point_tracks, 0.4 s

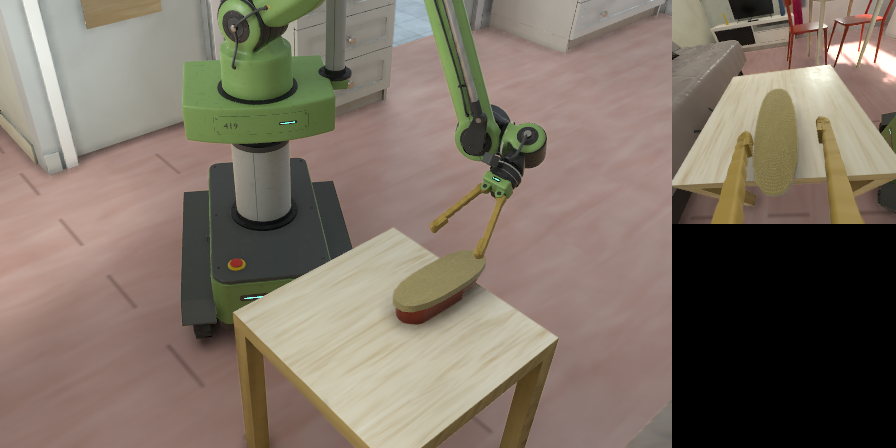R 247 32 1353, -62 77 -15, -71 -47 52, 96. Camera 1384, 2 -80 -60
0: (489.4, 193.9, 1.371)
1: (478.7, 252.6, 1.322)
2: (433.0, 225.4, 1.383)

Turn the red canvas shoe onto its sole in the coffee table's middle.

0: (510.6, 202.8, 1.402)
1: (497.0, 256.8, 1.344)
2: (453.5, 230.1, 1.413)
